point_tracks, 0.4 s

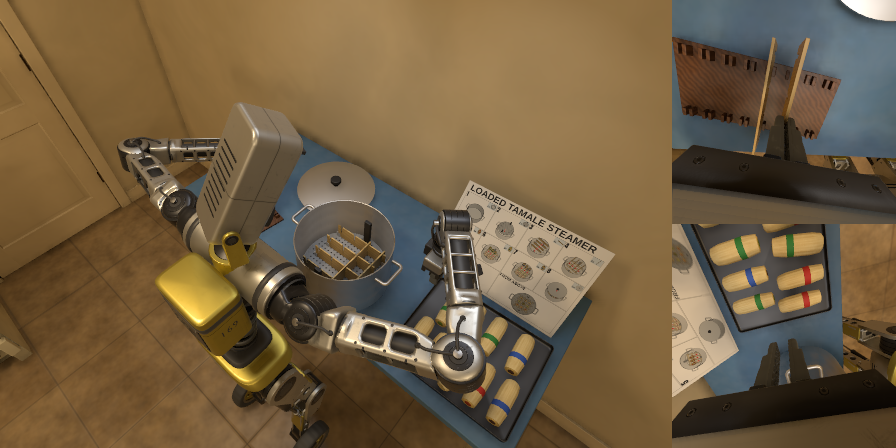R 254 133 994, 2 64 77, -67 58 -47, 14. L -308 -104 1397, 2 64 77, 62 59 -51, 3. Base. Camera 1109, -2 -64 -77
0: (444.9, 247.6, 0.901)
1: (439.0, 271.2, 1.002)
2: (431.8, 279.8, 0.986)
10: (241.7, 168.9, 1.304)
11: (250.1, 195.7, 1.391)
12: (246.8, 192.1, 1.403)
base: (0.000, 0.000, 0.000)

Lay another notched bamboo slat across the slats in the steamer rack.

0: (445.0, 247.7, 0.901)
1: (439.1, 271.3, 1.001)
2: (431.8, 279.9, 0.986)
10: (244.1, 151.3, 1.219)
11: (252.6, 180.8, 1.306)
12: (249.4, 177.6, 1.316)
